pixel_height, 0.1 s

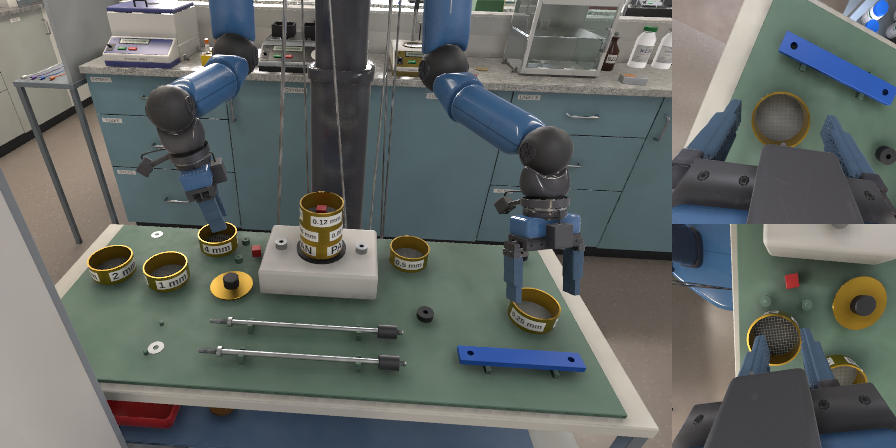R -218 457 697, 21 98 4, 20 0 -98, 38. L 348 468 521, 8 91 -41, -98 0 -19, 94. Base. Camera 547, 1 56 83, 100 -2 0

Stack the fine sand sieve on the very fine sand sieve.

R217217090 L541291074500500500501 B500500500
